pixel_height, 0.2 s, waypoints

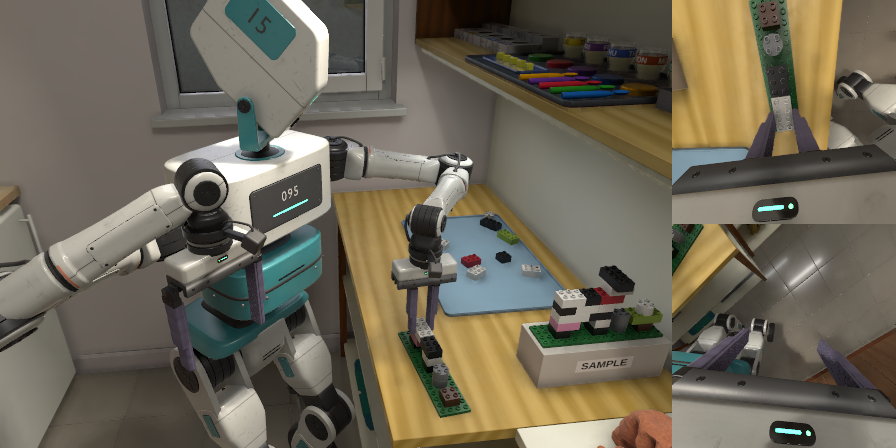R -187 512 627, 0 100 0, -64 0 -77, 128. L 173 709 896, 0 100 -1, -98 0 -21, 30. Base. Camera 775, -1 45 89, 100 2 0

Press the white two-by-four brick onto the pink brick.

R224336262 L420329051500500500490 B500500500
